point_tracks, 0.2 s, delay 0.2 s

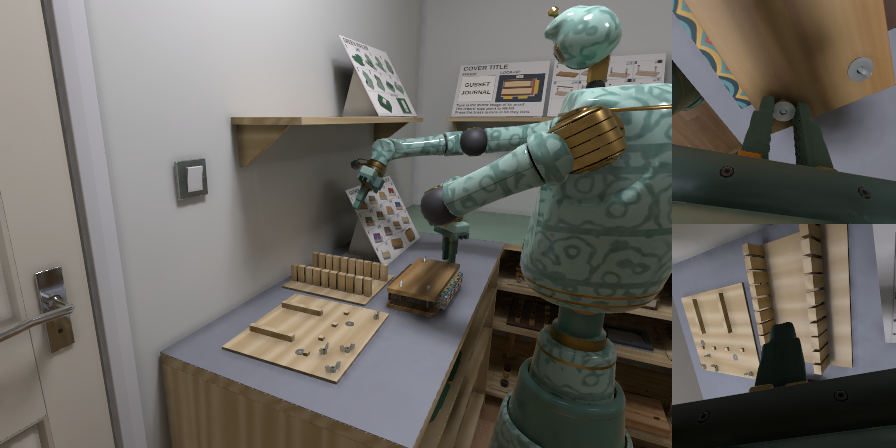R 68 -60 1326, -45 89 -8, 33 26 91, 0. L 350 104 1259, 0 96 27, -38 -25 89, 20. Base. Camera 507, 0 -97 -25
0: (372.1, 172.5, 1.336)
1: (354.9, 203.8, 1.317)
2: (356.6, 205.6, 1.335)
10: (450.8, 219.1, 1.227)
11: (443.9, 254.4, 1.276)
12: (451.9, 258.5, 1.241)
base: (0.000, 0.000, 0.000)

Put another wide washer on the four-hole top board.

0: (372.1, 172.6, 1.336)
1: (354.9, 203.9, 1.317)
2: (356.6, 205.7, 1.335)
10: (450.7, 222.2, 1.229)
11: (444.4, 257.6, 1.276)
12: (451.2, 261.1, 1.246)
